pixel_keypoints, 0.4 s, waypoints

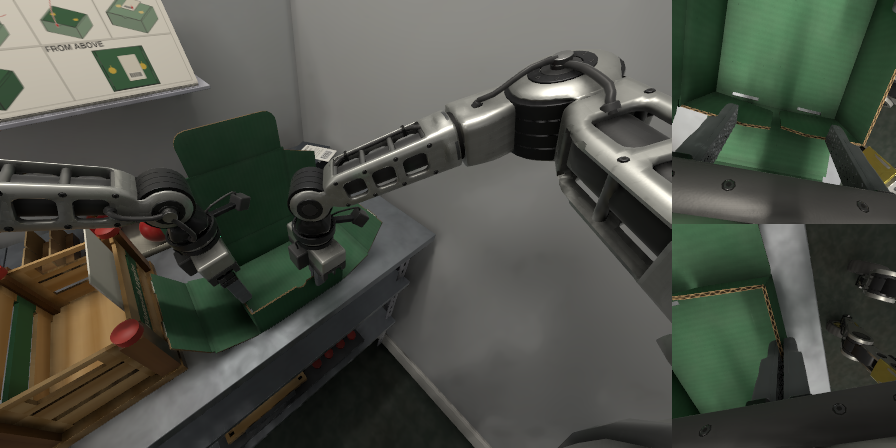R -36 106 508, 0 71 70, 61 56 -56, 3. L -194 102 482, 12 65 75, 62 54 -56, 88. Base. Head -11 45. Camera 502, 0 -71 -70

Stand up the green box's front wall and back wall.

R478508485474560500488583472 L366526520410613510387555517 B500500500
